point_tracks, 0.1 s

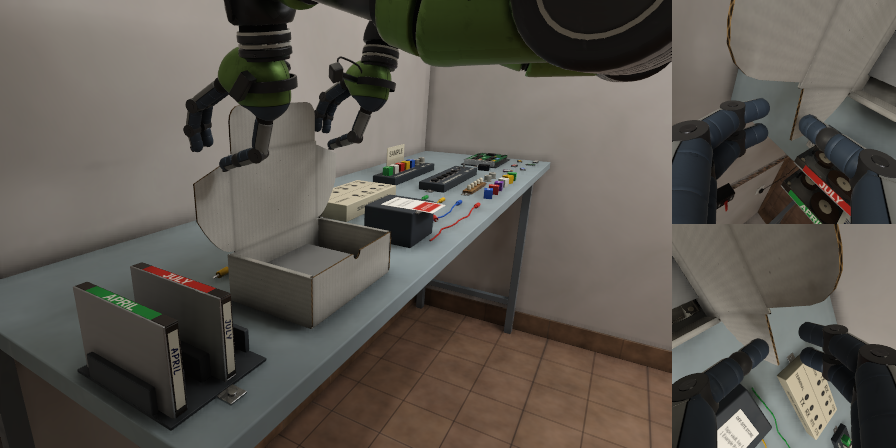R -12 -163 799, -57 59 57, -44 -81 40, 24, tips 0 -21 146, 12 20 147, -12 20 147. L -158 -97 583, -57 60 57, 74 67 4, 24, tips 0 21 146, 12 -20 147, -12 -20 147. Camera 315, 1 -95 -30
0: (369.3, 80.8, 0.731)
1: (333.6, 141.4, 0.790)
2: (322.9, 123.6, 0.808)
3: (0.000, -0.021, 0.146)
4: (0.012, 0.020, 0.147)
5: (-0.012, 0.020, 0.147)
10: (258.3, 77.6, 0.516)
11: (227.8, 160.2, 0.584)
12: (202.5, 137.6, 0.582)
13: (0.000, 0.021, 0.146)
14: (0.012, -0.020, 0.147)
15: (-0.012, -0.020, 0.147)

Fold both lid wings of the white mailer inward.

0: (368.1, 83.1, 0.733)
1: (332.5, 143.2, 0.792)
2: (322.1, 125.8, 0.809)
3: (0.000, -0.020, 0.146)
4: (0.012, 0.019, 0.147)
5: (-0.012, 0.019, 0.147)
10: (257.0, 81.8, 0.518)
11: (226.6, 163.3, 0.587)
12: (202.0, 141.4, 0.585)
13: (0.000, 0.020, 0.146)
14: (0.012, -0.019, 0.147)
15: (-0.012, -0.019, 0.147)
